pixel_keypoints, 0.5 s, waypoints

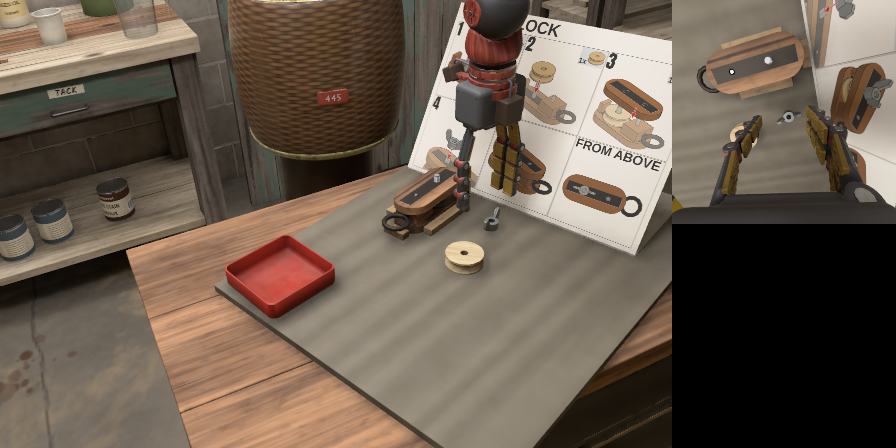R 227 -53 991, 7 82 56, 83 -36 43, 72. Camera 621, -7 -82 -57

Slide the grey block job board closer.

R628313512595423533654417491
